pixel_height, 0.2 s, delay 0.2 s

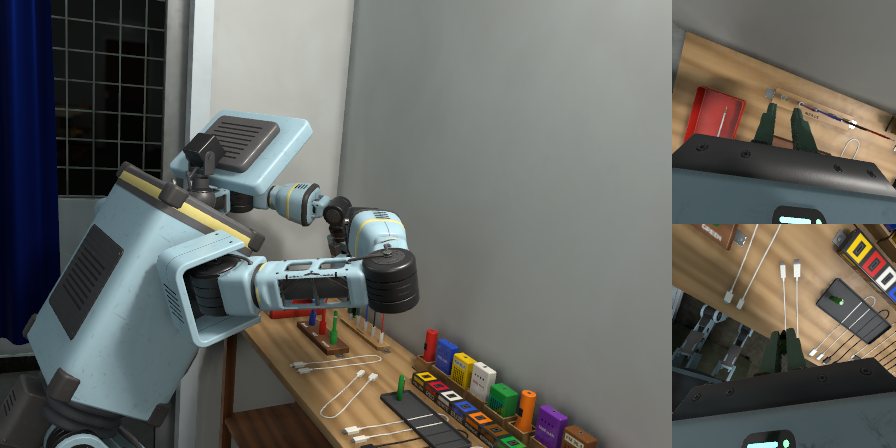R 87 476 1312, 0 100 0, 96 0 -28, 9. L 88 511 1722, 27 94 21, 58 2 -82, 22. Base. Camera 678, 2 21 98, 100 -9 0

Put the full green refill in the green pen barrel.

R354307202500500500491 L350275155 B500500500
